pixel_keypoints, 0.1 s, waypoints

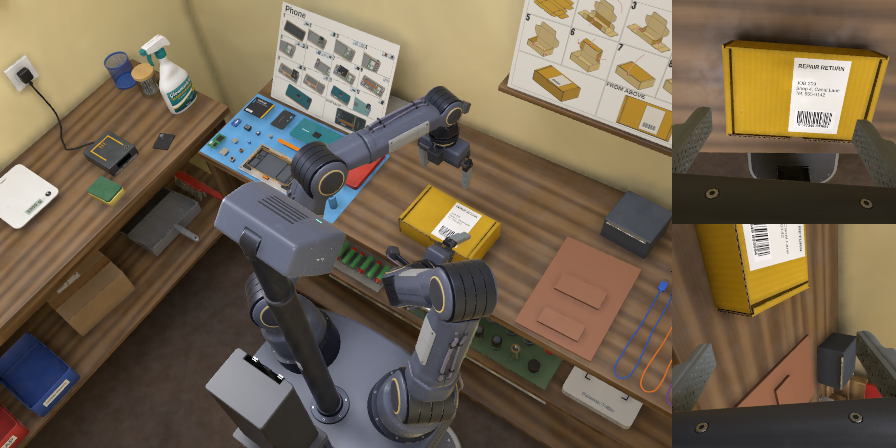R 276 79 1572, 63 -23 74, 25 -84 -47, 110. L 262 -125 1636, 15 56 81, 74 48 -47, 110. Base. Camera 1511, -15 -56 -81

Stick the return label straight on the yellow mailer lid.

done
